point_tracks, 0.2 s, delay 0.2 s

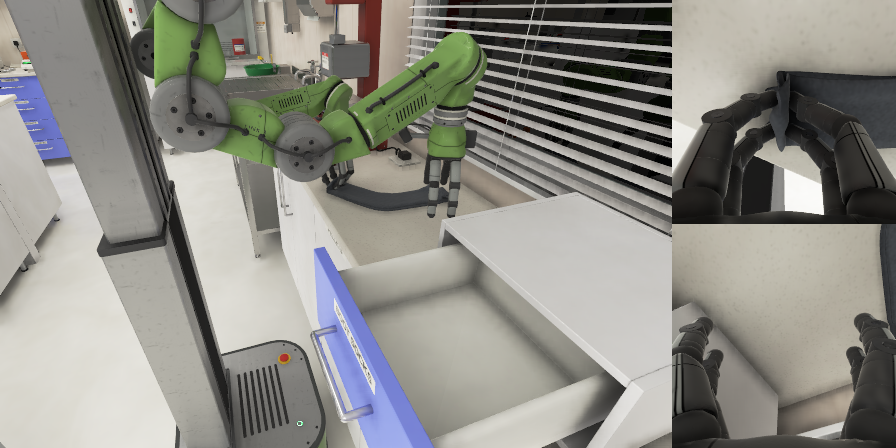R 214 -63 741, 2 85 53, 16 -52 84, 126, tips 19 -74 147, 18 74 147, -18 74 146, -18 -74 146. L 3 -123 1057, 2 85 53, 77 32 -55, 3, tips 18 7 147, 18 -12 148, -18 -12 147, -18 8 147. Base. Camera 1367, -2 -85 -52
0: (445.7, 136.8, 0.678)
1: (440.6, 210.2, 0.680)
2: (434.6, 178.4, 0.803)
3: (0.019, -0.074, 0.147)
4: (0.018, 0.074, 0.147)
5: (-0.018, 0.074, 0.146)
6: (-0.018, -0.074, 0.146)
10: (335.0, 142.6, 0.994)
11: (338.9, 182.7, 1.051)
12: (332.9, 180.7, 1.064)
13: (0.018, 0.007, 0.147)
14: (0.018, -0.012, 0.148)
15: (-0.018, -0.012, 0.147)
16: (-0.018, 0.008, 0.147)
base: (0.000, 0.000, 0.000)

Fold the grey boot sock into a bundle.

0: (445.8, 137.0, 0.680)
1: (440.5, 210.1, 0.681)
2: (434.6, 178.7, 0.803)
4: (0.018, 0.074, 0.146)
10: (338.8, 140.0, 0.980)
11: (341.8, 180.5, 1.038)
12: (336.4, 178.8, 1.049)
13: (0.018, -0.001, 0.143)
14: (0.018, 0.002, 0.142)
15: (-0.018, 0.001, 0.142)
16: (-0.018, -0.004, 0.141)
